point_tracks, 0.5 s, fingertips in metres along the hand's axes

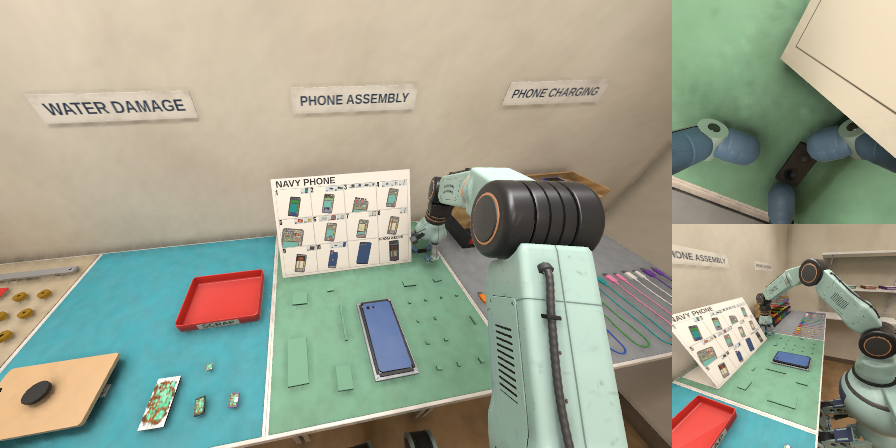R 300 102 777, 0 77 63, -13 -63 77, 35, tips 0 -25 131, 23 11 132, -23 11 132. Base. Camera 576, 0 -77 -64
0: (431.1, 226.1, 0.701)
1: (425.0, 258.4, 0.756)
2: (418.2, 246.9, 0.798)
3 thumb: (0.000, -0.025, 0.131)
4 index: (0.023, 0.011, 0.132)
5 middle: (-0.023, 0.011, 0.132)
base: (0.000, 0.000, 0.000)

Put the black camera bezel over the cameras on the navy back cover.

0: (446.2, 216.4, 0.653)
1: (437.4, 250.0, 0.714)
2: (431.7, 241.4, 0.745)
4 index: (0.019, 0.011, 0.130)
5 middle: (-0.019, 0.011, 0.131)
